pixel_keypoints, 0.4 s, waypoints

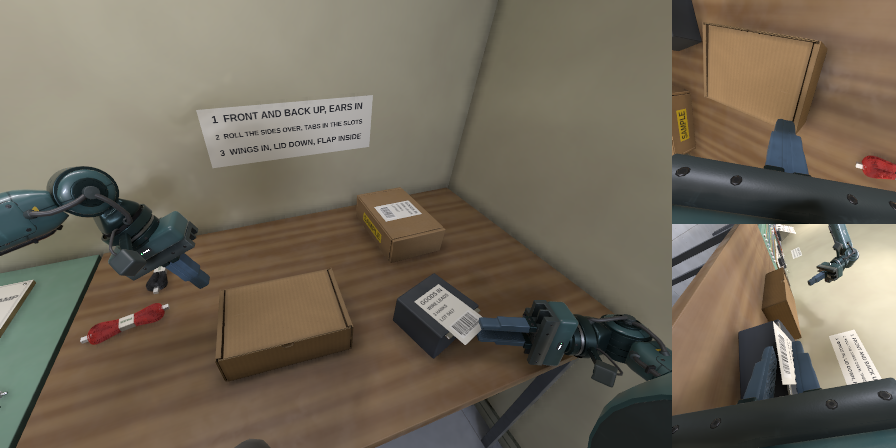R 267 188 506, -98 0 17, -8 -86 -49, 20. L -234 96 491, 41 66 63, -88 47 8, 0. Base. Camera 537, 0 -80 -60

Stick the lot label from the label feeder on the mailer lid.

R713662506638661496640649516 L307515501359586501370576501 B500500500
